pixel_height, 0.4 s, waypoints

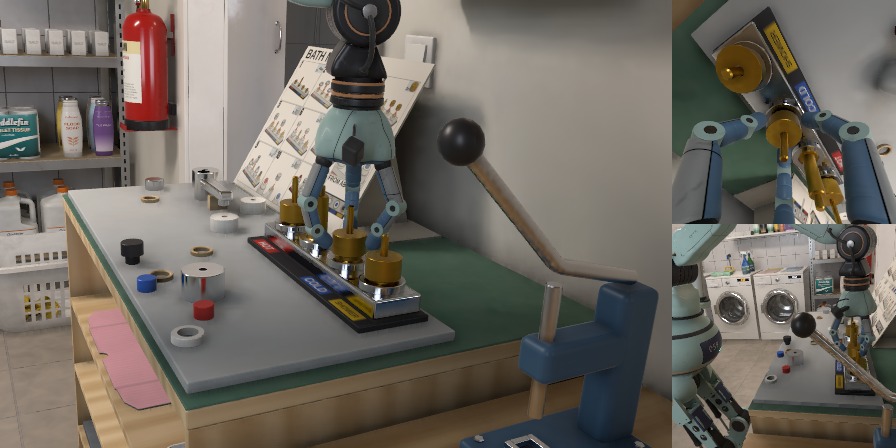R 29 246 796, 0 100 0, -84 0 54, 45, tips 0 -31 146, 27 15 146, -26 15 146. Base. Camera 325, 1 28 96, 100 -5 0

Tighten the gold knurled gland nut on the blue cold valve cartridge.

R349232080500444499489t500505500i496498500m505497500
